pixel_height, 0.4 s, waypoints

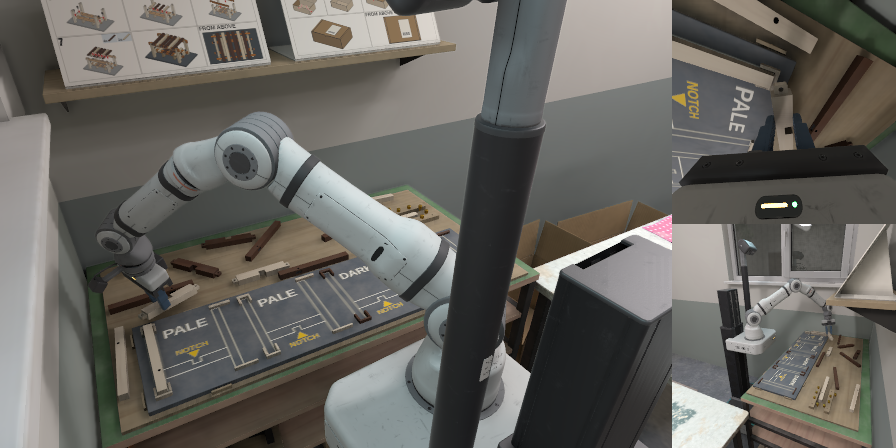R -407 681 812, 6 97 23, -81 -9 58, 25. Base. Camera 751, -1 51 86, 100 1 0

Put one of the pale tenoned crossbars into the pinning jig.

R178331069498538490475 B500500500
